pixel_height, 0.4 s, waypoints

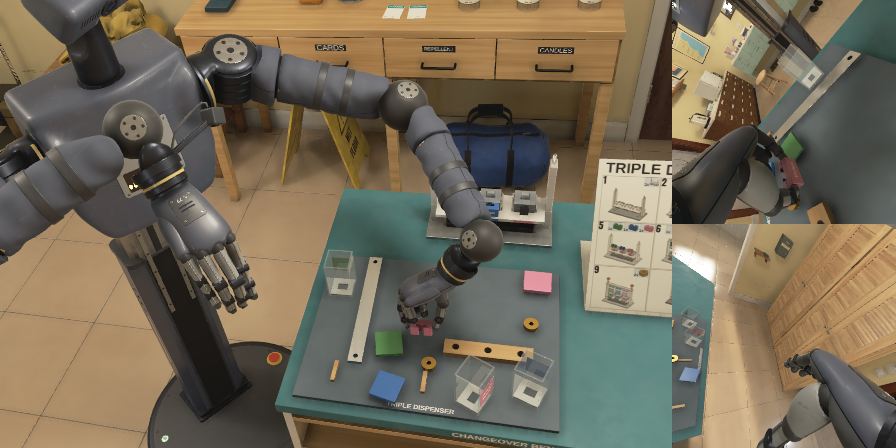R -235 678 624, 0 100 0, 64 0 -77, 96, tips 15 -12 123, 21 106 124, 4 106 125, -13 107 122, -28 104 102. L 36 1052 794, -4 97 -26, 99 0 -17, 21, tips 15 -22 124, 16 -71 125, 6 -45 63, -10 -42 56, -22 -41 51. Base. Camera 1123, -8 70 71, 99 12 0

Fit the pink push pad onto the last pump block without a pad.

R223270445 L421321073500496500485t502475493i503525492m500500500r499498499l500500500 B500500500
